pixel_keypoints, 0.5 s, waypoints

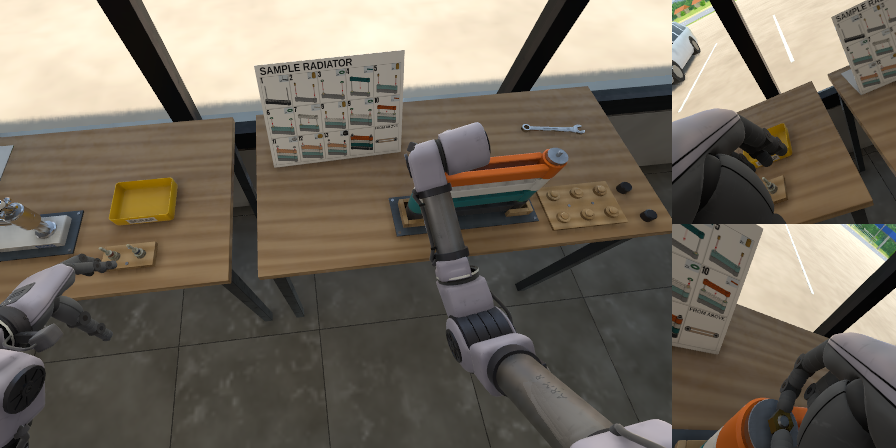R 239 -133 764, 0 43 90, 38 -83 40, 5, tips 16 31 108, 22 58 109, 5 45 63, -12 43 56, -28 41 51. L -382 124 538, 19 37 91, 30 86 -41, 96, tips 15 12 123, 26 -105 124, 5 -106 125, -16 -106 122, -40 -102 103. Base. Head -17 64. Camera 874, 0 -44 -90

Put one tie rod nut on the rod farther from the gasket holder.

R616364498596416504604415492t501508497i500493496m500500501r500500500l500500500 L195586500269662500269562500 B500499500 E500500
